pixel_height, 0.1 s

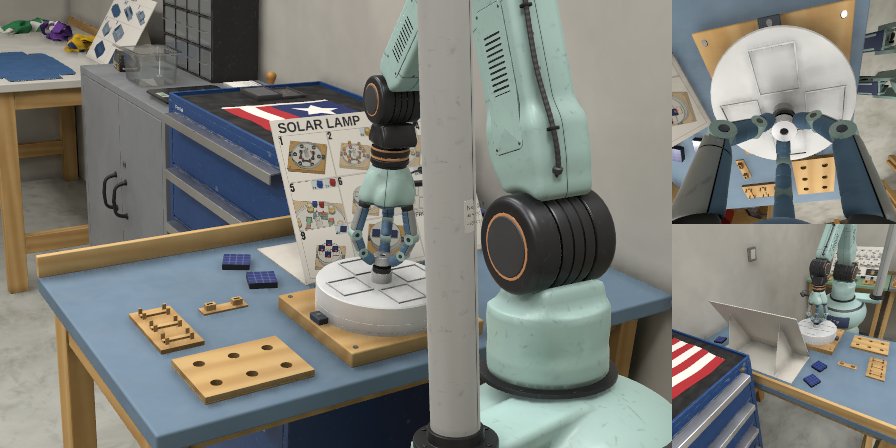R 98 538 1358, 0 100 -1, -14 -1 -99, 25, tips 0 -20 146, 18 10 146, -19 10 146. Base. Camera 655, 1 34 94, 100 -4 0

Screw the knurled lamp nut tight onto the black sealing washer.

R382254117500512500485t500509496i489495495m512493495 B500500500
